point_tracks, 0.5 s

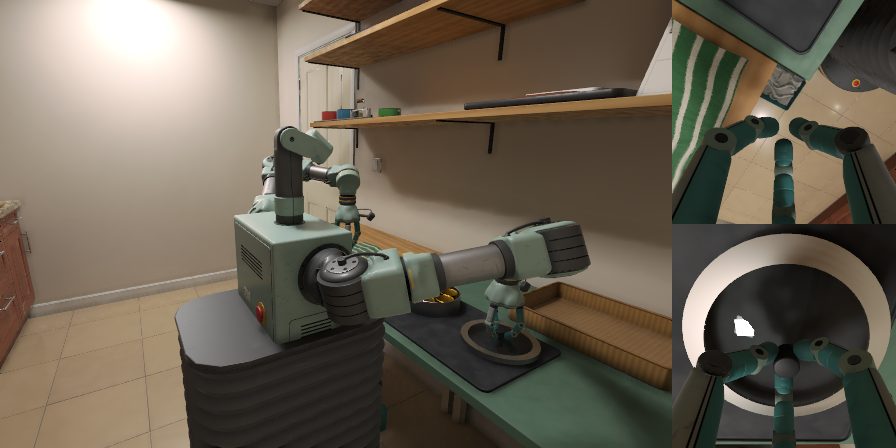R 442 293 940, -1 97 24, 0 24 -97, 18, tips 0 -14 146, 16 9 146, -15 9 146. L 39 76 1231, -1 97 23, 2 23 -97, 12, tips 0 14 147, 12 -7 147, -12 -7 147. Base. Camera 546, 1 -97 -24
0: (503.8, 290.4, 0.911)
1: (495.2, 327.7, 0.958)
2: (501.5, 335.3, 0.922)
3: (0.000, -0.014, 0.146)
4: (0.016, 0.009, 0.146)
5: (-0.015, 0.009, 0.146)
10: (346.4, 211.3, 1.203)
11: (346.3, 245.9, 1.215)
12: (345.8, 243.2, 1.246)
13: (0.000, 0.014, 0.147)
14: (0.012, -0.007, 0.147)
15: (-0.012, -0.007, 0.147)
base: (0.000, 0.000, 0.000)

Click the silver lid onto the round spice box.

0: (505.9, 269.6, 0.898)
1: (498.3, 309.8, 0.938)
2: (502.2, 313.9, 0.916)
3: (0.000, 0.003, 0.136)
4: (-0.007, -0.004, 0.131)
5: (0.009, -0.004, 0.131)
10: (346.3, 211.3, 1.203)
11: (346.1, 245.8, 1.215)
12: (345.6, 243.2, 1.246)
